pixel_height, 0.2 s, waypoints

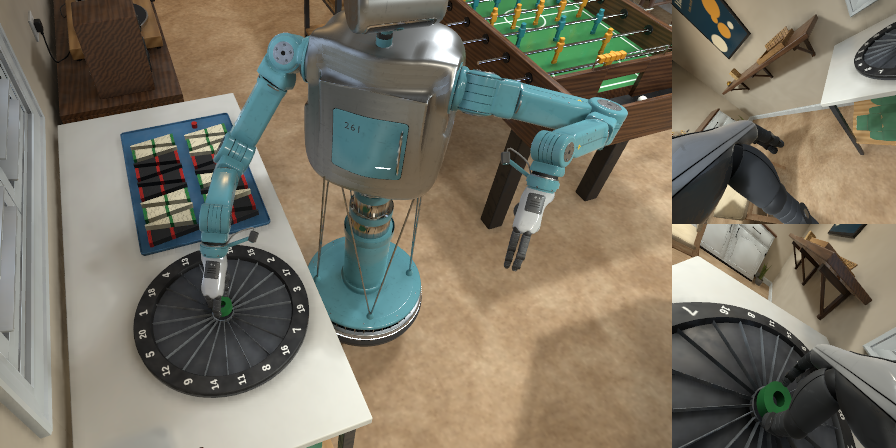R -250 1094 711, 1 100 1, -14 1 -99, 27, tips 15 18 124, 15 75 126, 6 45 63. L 416 878 737, 0 100 0, 32 0 95, 96, tips 15 12 123, 21 -106 124, 4 -106 125. Base. Camera 1149, 2 74 67, 100 -3 0

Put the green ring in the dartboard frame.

R220303052499500501485t500510498i501490499 L513243271 B500500500
